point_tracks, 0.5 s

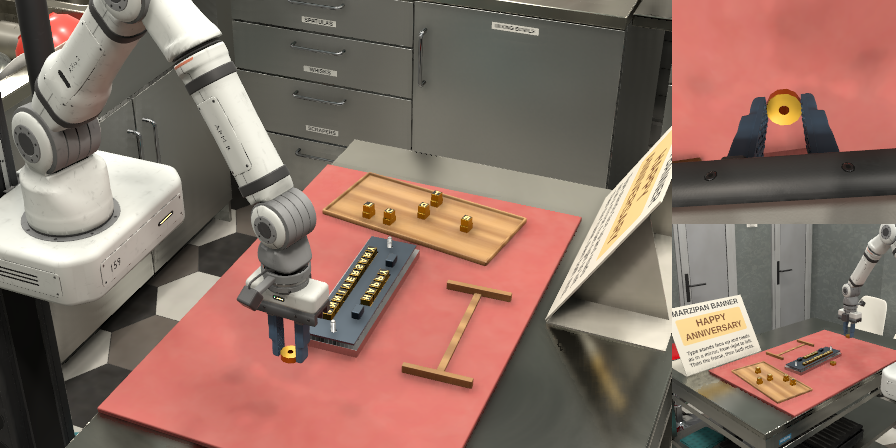R -67 183 1632, 2 85 52, -89 -23 40, 28. Base. Camera 1982, -2 -85 -53
0: (285.7, 280.5, 1.569)
1: (303.5, 352.9, 1.623)
2: (274.9, 344.0, 1.642)
base: (0.000, 0.000, 0.000)

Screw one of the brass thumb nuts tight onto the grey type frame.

0: (319.7, 246.4, 1.640)
1: (332.7, 308.8, 1.711)
2: (311.2, 316.8, 1.695)
